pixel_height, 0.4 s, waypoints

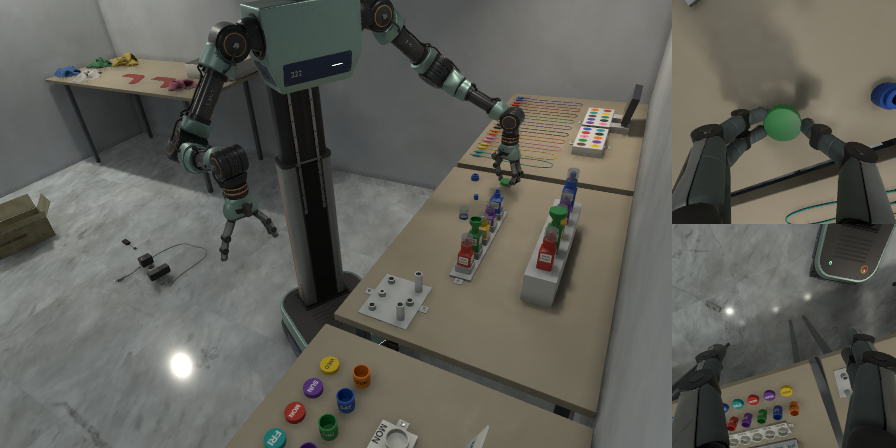R -294 675 969, 0 100 0, 76 0 65, 126, tips 0 -75 146, 12 74 147, -12 74 147. L 557 855 1510, 1 100 -2, -48 2 88, 35, tips 0 26 145, 12 -26 146, -12 -26 146. Base. Camera 897, -5 55 83, 100 9 0

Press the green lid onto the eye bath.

R248242222i500500500m500500500 L495173095499501501485t500488496i500509498m500509498 B500500500
